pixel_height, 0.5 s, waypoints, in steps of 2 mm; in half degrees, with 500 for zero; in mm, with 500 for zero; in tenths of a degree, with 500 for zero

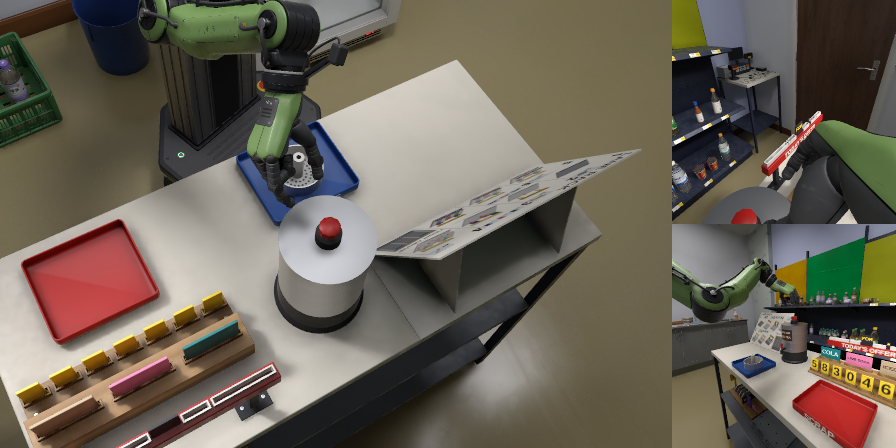R 30 875 530, 44 83 -35, -62 0 -78, 30, tips 15 16 124, 15 78 125, 6 43 74, -10 40 66. Base. Camera 2058, 8 88 47, 100 -9 0

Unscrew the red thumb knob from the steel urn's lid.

R325217565500485500496t500502500i500497501m500500500r500500500
